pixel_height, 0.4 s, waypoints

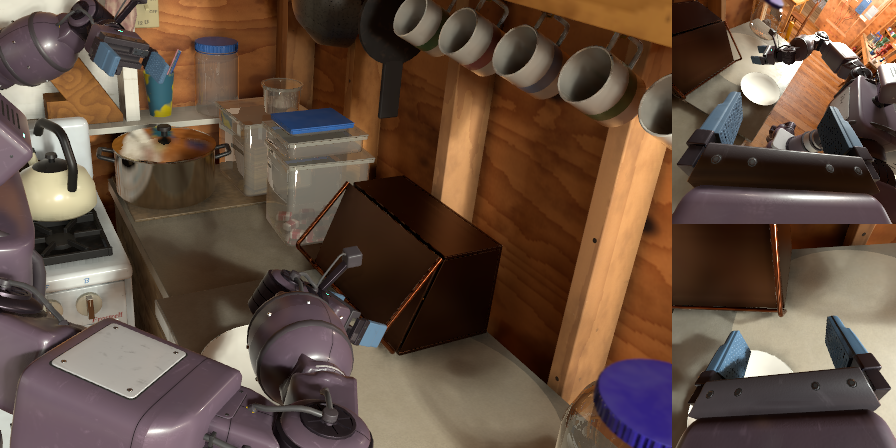R 69 650 970, 67 51 53, 63 -1 -78, 94. L -336 347 1283, 64 29 -71, -65 -28 -71, 94. Camera 778, 3 44 90, 100 -6 0

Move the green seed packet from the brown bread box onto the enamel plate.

R355313129499504502500 L136067431
